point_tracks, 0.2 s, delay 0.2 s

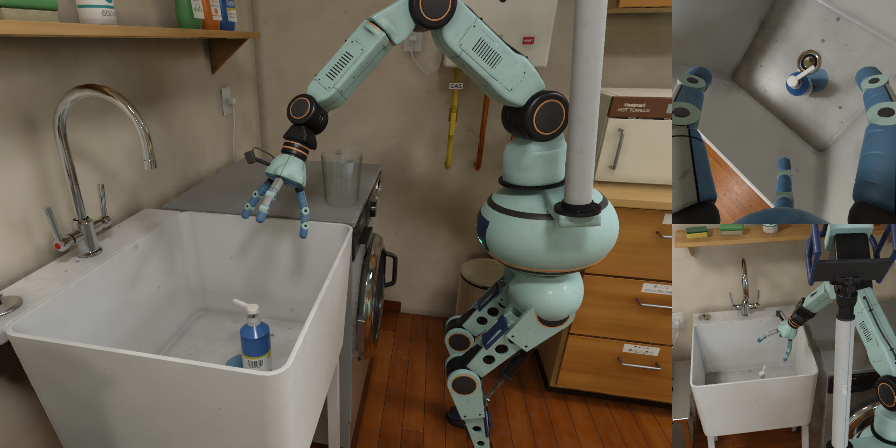R -144 -7 956, -32 94 -7, 9 10 99, 142, tips 0 -82 147, 71 41 147, -71 41 147. Camera 1290, 0 -92 -39
0: (287.6, 169.1, 0.965)
1: (260.2, 215.7, 0.876)
2: (277.6, 223.7, 1.037)
3: (0.000, -0.082, 0.147)
4: (0.071, 0.041, 0.147)
5: (-0.071, 0.041, 0.147)

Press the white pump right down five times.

done
